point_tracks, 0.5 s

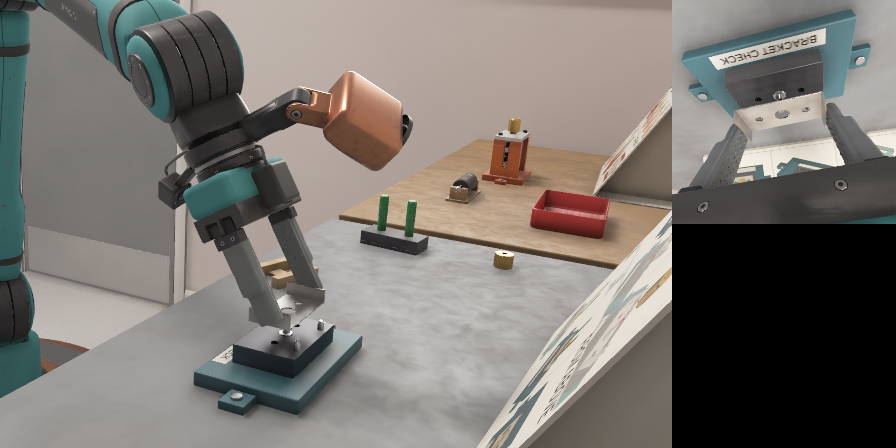R -42 64 651, 41 91 5, 38 -21 90, 75. Camera 307, 8 -96 -26
0: (233.1, 172.1, 0.646)
1: (263.4, 311.0, 0.609)
2: (309.5, 279.1, 0.694)

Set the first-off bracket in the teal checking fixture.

0: (231.3, 194.5, 0.651)
1: (264.0, 331.4, 0.619)
2: (305.2, 300.7, 0.695)
